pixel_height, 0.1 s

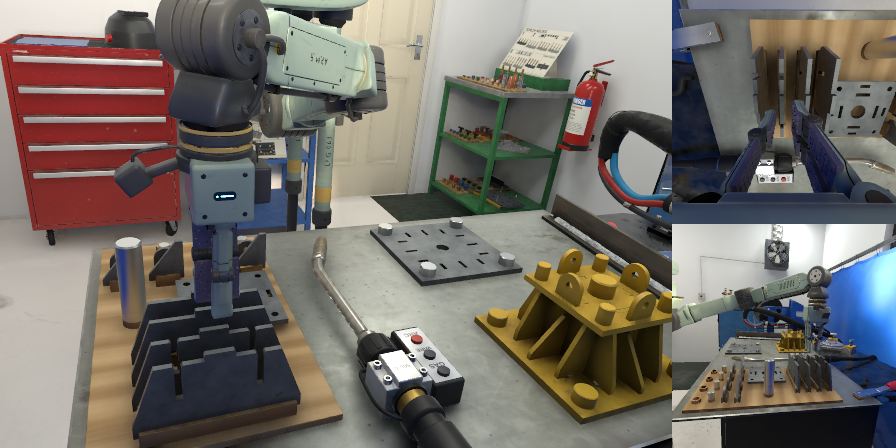R -97 277 435, 0 100 1, -35 -1 94, 20. Base. Camera 432, 3 40 91, 100 -8 0

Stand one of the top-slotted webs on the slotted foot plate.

R215303144499500500500 B500500500
